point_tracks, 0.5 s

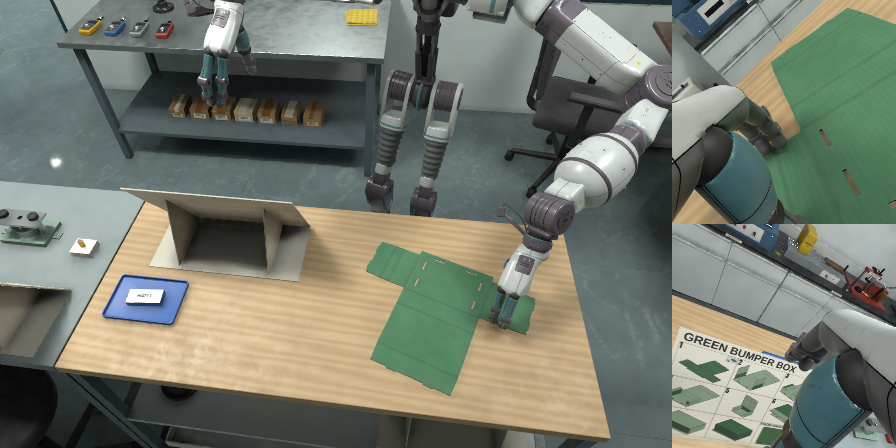R -233 -325 1073, 2 65 76, -42 69 -58, 119, tips 21 -13 152, 30 130 154, 6 130 155. L 418 194 1167, 2 66 75, 45 -68 58, 90, tips 22 -4 154, 30 -112 155, 6 -116 154. Base. Camera 1042, -3 -65 -76
0: (223.0, 31.9, 0.982)
1: (249.7, 67.0, 1.114)
2: (216.6, 98.3, 1.033)
3: (0.021, -0.013, 0.152)
4: (0.030, 0.130, 0.154)
5: (0.006, 0.130, 0.155)
10: (514.6, 272.6, 1.077)
11: (507.0, 283.9, 1.199)
12: (496.3, 317.7, 1.135)
13: (0.022, -0.004, 0.154)
14: (0.030, -0.112, 0.155)
15: (0.006, -0.116, 0.154)
base: (0.000, 0.000, 0.000)

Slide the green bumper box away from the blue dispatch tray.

0: (223.0, 32.1, 0.982)
1: (249.7, 67.1, 1.113)
2: (216.6, 98.5, 1.032)
10: (519.8, 259.5, 1.106)
11: (512.9, 271.9, 1.227)
12: (500.6, 304.0, 1.164)
13: (0.021, -0.002, 0.154)
14: (0.029, -0.112, 0.155)
15: (0.006, -0.115, 0.154)
